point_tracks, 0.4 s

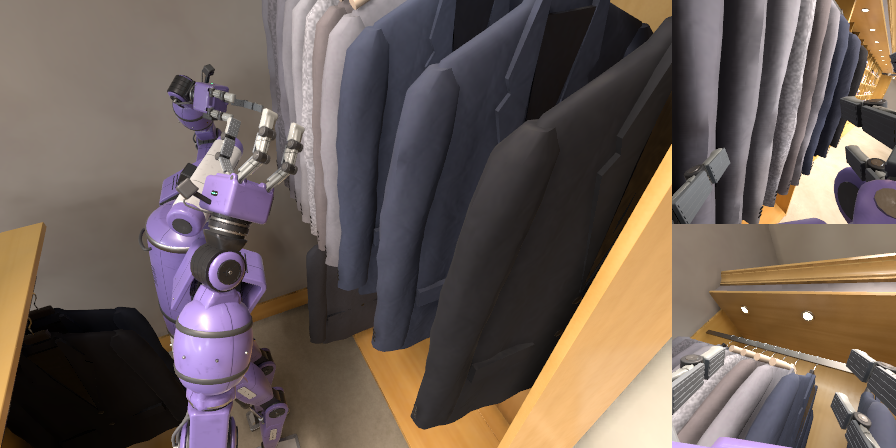R -126 -171 657, 25 -97 3, 71 17 -69, 128. L -248 -327 1153, 89 33 -32, -41 24 -88, 128. Camera 2100, -4 -75 -66
0: (237.9, 189.2, 0.654)
1: (232.9, 118.2, 0.708)
2: (285.6, 117.1, 0.606)
10: (214.4, 98.4, 1.192)
11: (231.4, 107.9, 1.088)
12: (262.6, 108.1, 1.218)

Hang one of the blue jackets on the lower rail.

0: (258.9, 196.6, 0.650)
1: (276.4, 126.4, 0.709)
2: (326.5, 143.9, 0.603)
10: (214.4, 98.4, 1.191)
11: (231.3, 107.9, 1.088)
12: (262.5, 108.2, 1.218)
